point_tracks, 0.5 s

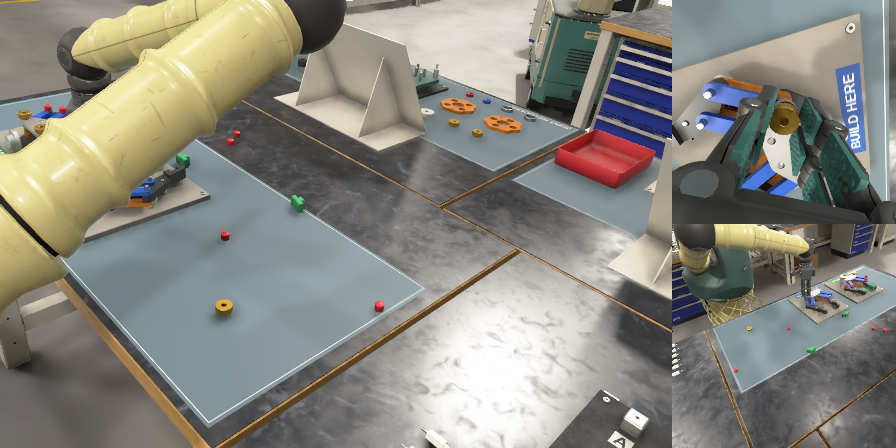R -436 -90 1114, -8 84 54, -98 4 -21, 25. Base. Camera 648, 9 -84 -54
0: (93.7, 115.1, 1.049)
1: (114.9, 174.6, 1.118)
2: (89.7, 175.1, 1.109)
base: (0.000, 0.000, 0.000)

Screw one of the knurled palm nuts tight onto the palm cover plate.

0: (92.6, 115.1, 1.049)
1: (104.3, 177.0, 1.108)
2: (98.4, 173.1, 1.118)
